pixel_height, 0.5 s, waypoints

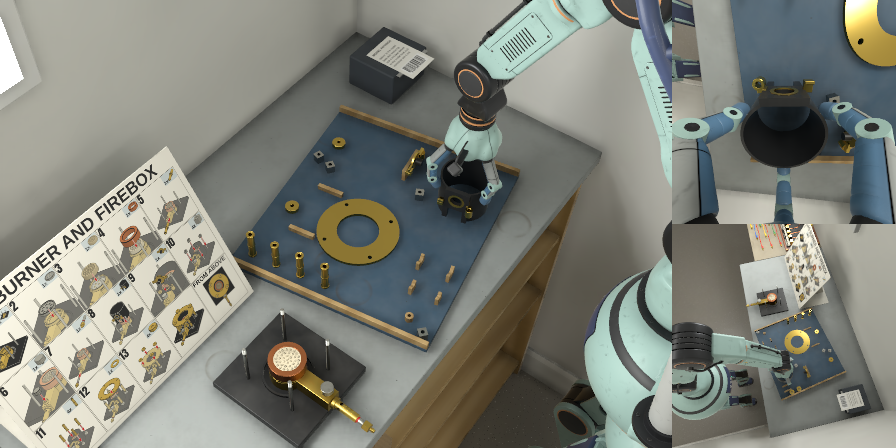R 227 1146 1018, 0 100 1, -56 -1 83, 86, tips 0 -50 146, 44 25 147, -45 25 147. Base. Camera 1229, 0 78 62, 100 0 0

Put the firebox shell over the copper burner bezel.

R461150182500483500485t500516497i477486495m522488496
